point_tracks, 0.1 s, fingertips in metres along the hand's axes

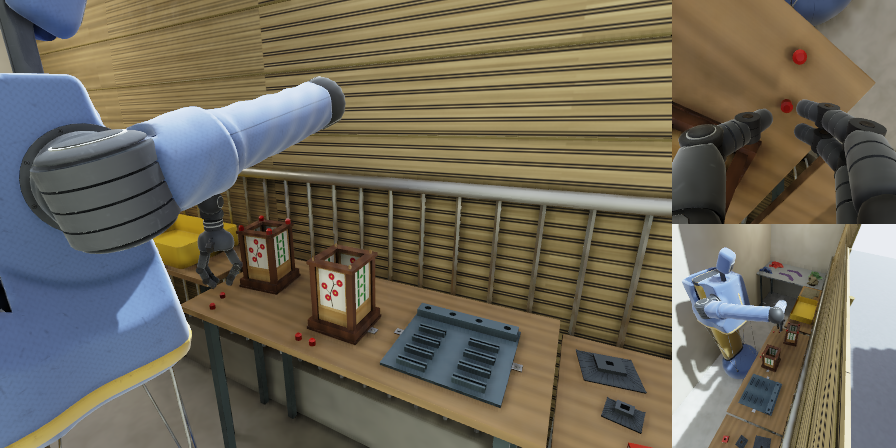R -372 183 1227, 4 95 31, -100 4 1, 26, tips 0 -25 177, 15 23 178, -15 24 178. Base. Camera 595, -4 -95 -31
0: (215.8, 244.7, 1.190)
1: (227.7, 278.8, 1.226)
2: (213.8, 279.3, 1.227)
3 thumb: (0.000, -0.025, 0.177)
4 index: (0.015, 0.023, 0.178)
5 middle: (-0.015, 0.024, 0.178)
base: (0.000, 0.000, 0.000)

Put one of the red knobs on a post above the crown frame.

0: (216.0, 246.8, 1.192)
1: (228.0, 280.8, 1.228)
2: (214.0, 281.3, 1.229)
4 index: (0.015, 0.024, 0.178)
5 middle: (-0.015, 0.023, 0.178)
